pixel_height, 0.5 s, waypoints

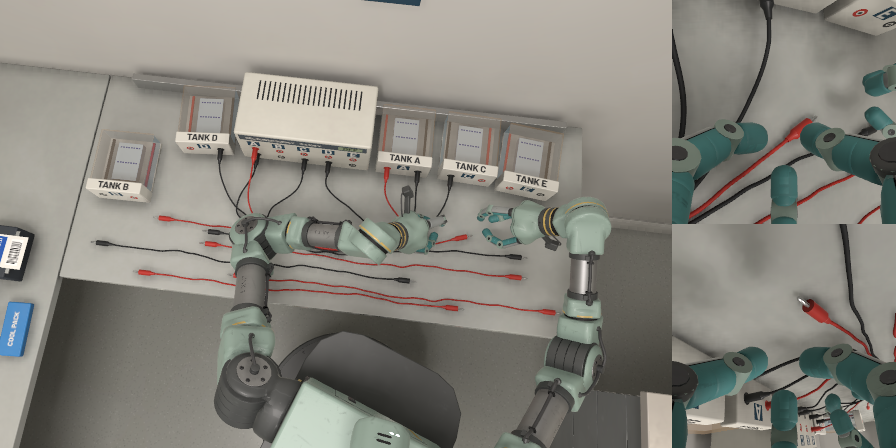R 354 1162 302, -56 80 20, -74 -39 -54, 25, tips 0 -21 147, 17 10 146, -18 11 147. L 224 1159 292, 65 70 30, 67 -71 23, 25, tips 0 21 147, 18 -10 146, -18 -10 147. Base. Camera 1242, 0 97 25, 100 0 0

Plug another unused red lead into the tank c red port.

R485226051514482503501t500499500i501501500m500500500 L451236048493520501501t500500500i500500500m499499500 B500500500
